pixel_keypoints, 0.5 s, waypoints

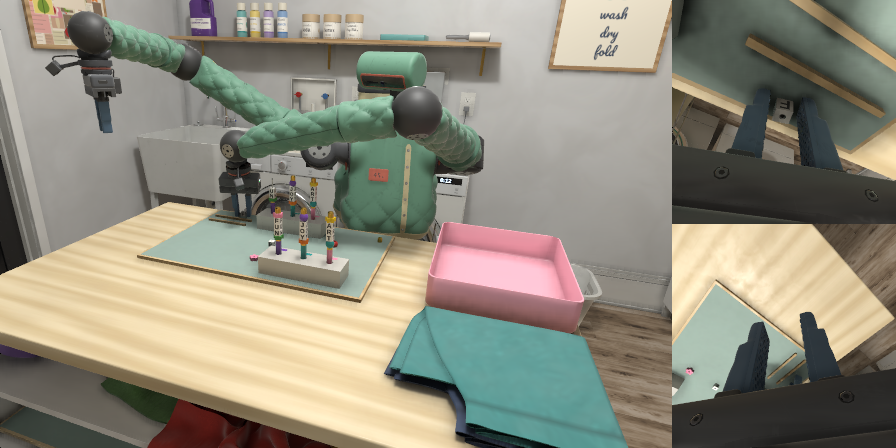R -557 -235 1037, -3 93 36, -60 -31 74, 28. L -279 -36 1287, -2 86 52, -100 -4 2, 25. Camera 1322, 3 -93 -36

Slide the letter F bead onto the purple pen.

R262276500 L403426500403480500411481500
